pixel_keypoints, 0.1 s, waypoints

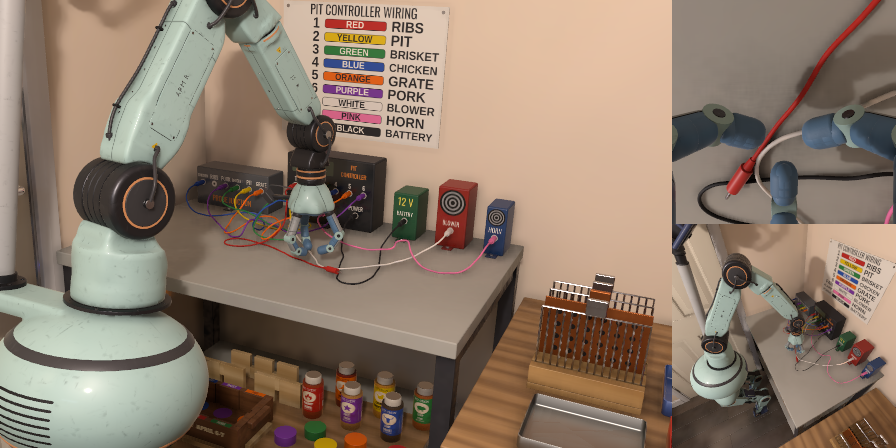R -52 60 1482, -1 96 28, 68 -19 70, 27, tips 0 -21 133, 18 10 133, -18 11 132. Base. Camera 529, 4 -95 -30

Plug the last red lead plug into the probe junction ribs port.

R463458516453544516471536519t500500500i500500500m500500500 B500500500
